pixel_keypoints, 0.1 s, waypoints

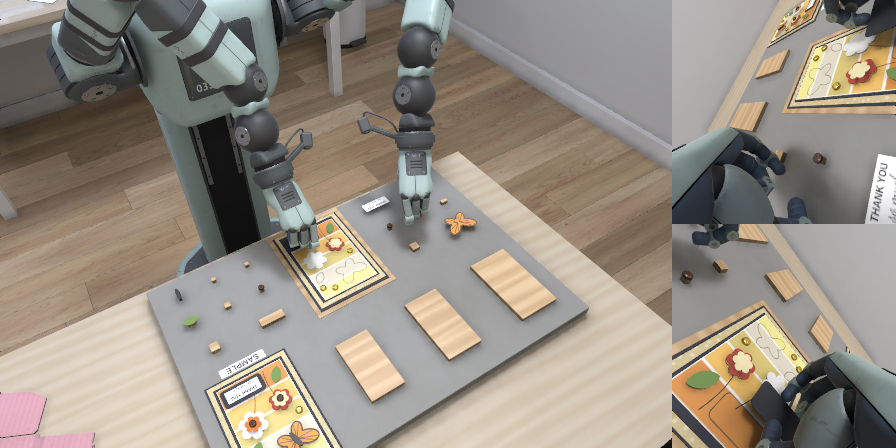R -55 29 901, 5 69 73, 51 61 -61, 12, tips 14 21 90, 14 55 92, 5 37 58, -8 35 51. L 124 -19 933, 4 68 73, -2 -73 68, 15, tips 14 -20 91, 14 -59 92, 5 -36 62, -8 -34 55. Base. Camera 1516, -5 -68 -73

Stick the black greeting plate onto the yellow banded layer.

R464435518466504515474519518t500501499i500498498m500500500r500500500 L585396512579462513582486509t500500500i500500500m500500500r500500500 B500500500
